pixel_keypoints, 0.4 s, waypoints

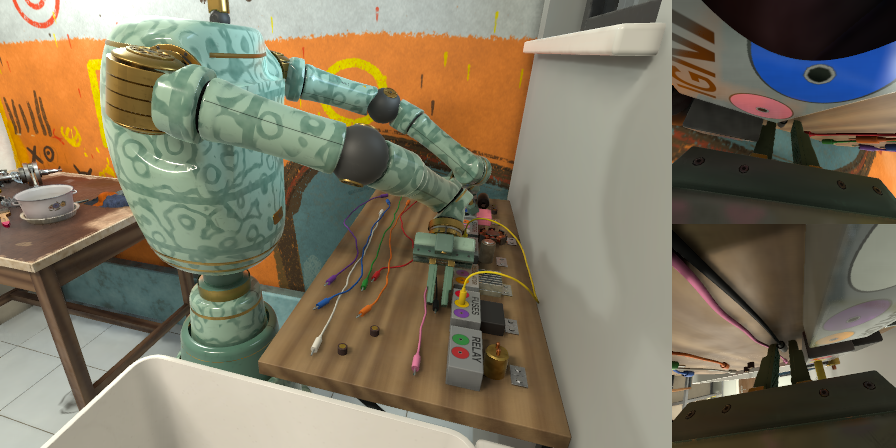R 188 138 724, -22 90 -38, 96 12 -27, 15. L 341 -78 1214, -6 30 95, -100 4 -7, 21. Base. Camera 433, 0 -92 -40

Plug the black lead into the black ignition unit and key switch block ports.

R607523500593609499606612503 L622438501604463501612462500 B500500500
